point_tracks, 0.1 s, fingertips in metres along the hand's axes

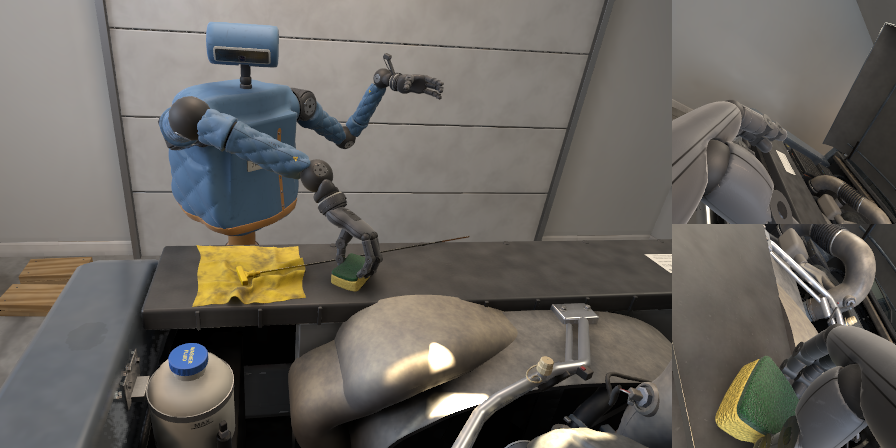R 46 96 1029, -7 98 16, 89 13 -43, 47, tips 17 11 124, 26 76 125, 6 74 125, -15 70 121. L 298 -467 1601, 9 52 -85, -100 4 -8, 96, tips 17 13 122, 29 -106 124, 6 -107 125, -18 -107 121. Camera 578, 7 -89 -45
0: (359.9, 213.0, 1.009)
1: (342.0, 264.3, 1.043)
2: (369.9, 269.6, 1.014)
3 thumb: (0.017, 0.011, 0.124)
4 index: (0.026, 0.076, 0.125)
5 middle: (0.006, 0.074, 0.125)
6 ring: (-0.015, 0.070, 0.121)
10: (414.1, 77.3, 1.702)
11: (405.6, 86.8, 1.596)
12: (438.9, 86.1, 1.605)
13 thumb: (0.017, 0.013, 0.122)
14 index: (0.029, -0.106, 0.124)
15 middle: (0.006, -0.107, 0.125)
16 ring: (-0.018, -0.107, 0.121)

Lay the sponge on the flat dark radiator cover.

0: (359.4, 215.4, 1.013)
1: (344.8, 267.1, 1.043)
2: (366.2, 271.1, 1.021)
3 thumb: (0.017, 0.018, 0.124)
4 index: (0.026, 0.073, 0.125)
5 middle: (0.006, 0.072, 0.124)
6 ring: (-0.014, 0.068, 0.121)
10: (414.0, 77.2, 1.703)
11: (405.4, 86.6, 1.596)
12: (438.7, 85.9, 1.605)
